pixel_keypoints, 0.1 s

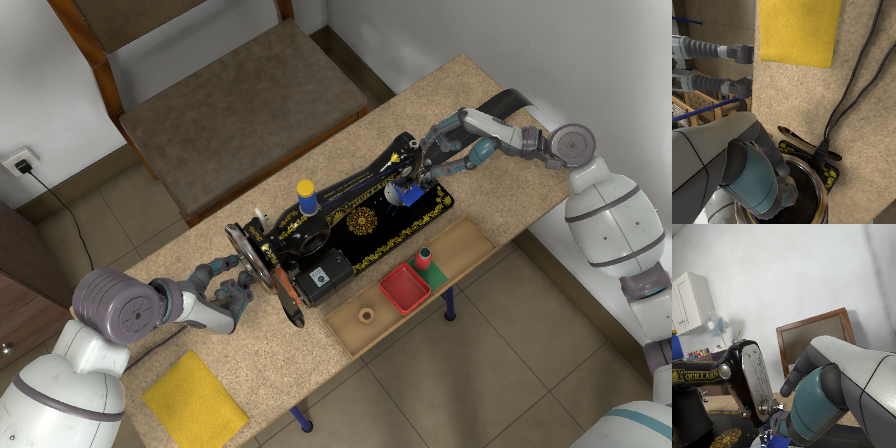R 186 -127 1089, -79 49 38, -55 -83 -6, 13, tips 21 35 153, 23 81 155, 9 55 93. L -165 80 940, 36 -55 75, -46 -81 -37, 4, tips 24 -40 152, 24 -75 154, 9 -55 80. Base. Camera 1800, -3 -41 -91

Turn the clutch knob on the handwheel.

R649350501598410501591393501t500500500i499500500m499500500 L370650508401562501406574502t499486496i502516495m500499499
